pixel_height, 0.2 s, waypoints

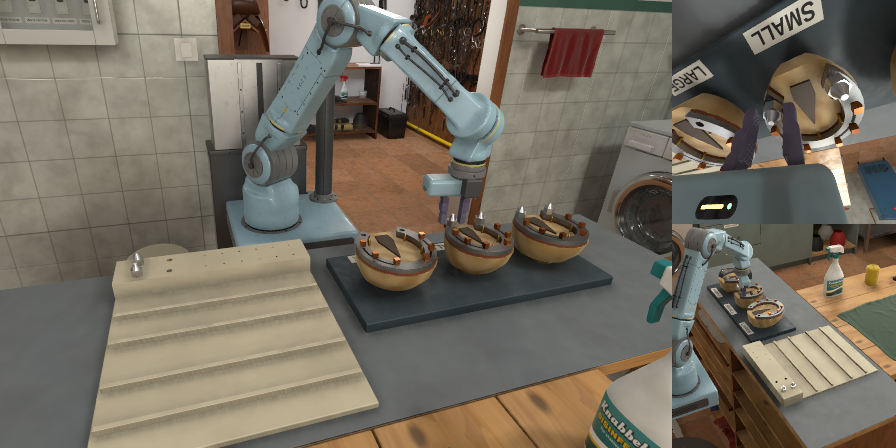R 259 366 804, 0 100 1, 99 -1 13, 28. Base. Camera 486, 1 44 90, 100 -3 0

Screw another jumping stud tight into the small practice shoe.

R456215120500444500500 B500500500
